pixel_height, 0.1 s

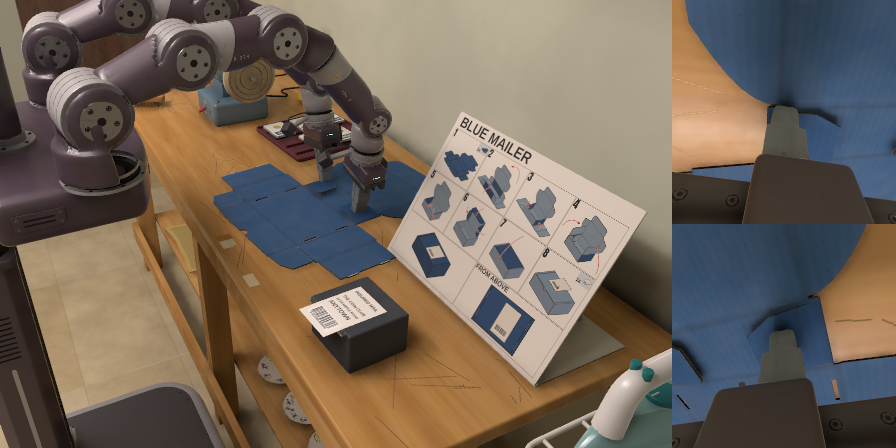R 52 704 1241, -8 98 16, 45 18 -87, 0. L -23 708 1389, 10 98 -16, 46 -19 -87, 0. Base. Camera 724, 0 52 86, 100 0 0

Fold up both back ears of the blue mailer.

R357206017501506500501 L328177012500506500501 B500500500
